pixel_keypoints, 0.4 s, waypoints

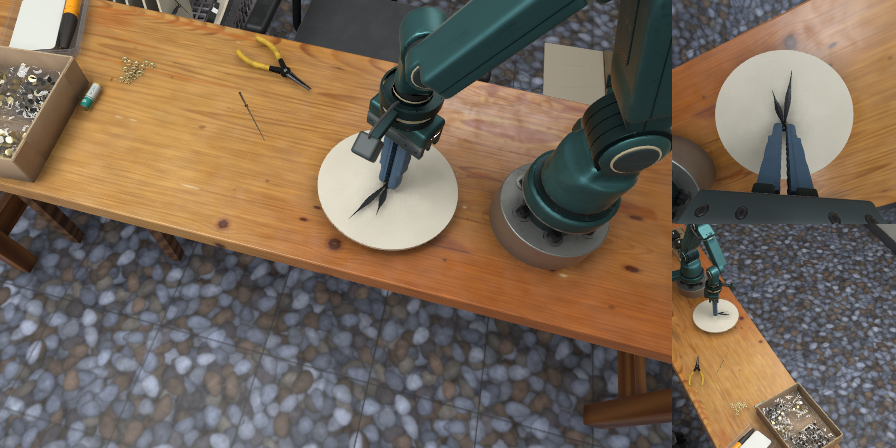R 76 -66 634, -3 45 89, -73 -62 29, 5. Camera 1293, 4 -46 -89

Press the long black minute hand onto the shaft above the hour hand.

R566356525560446520543428522
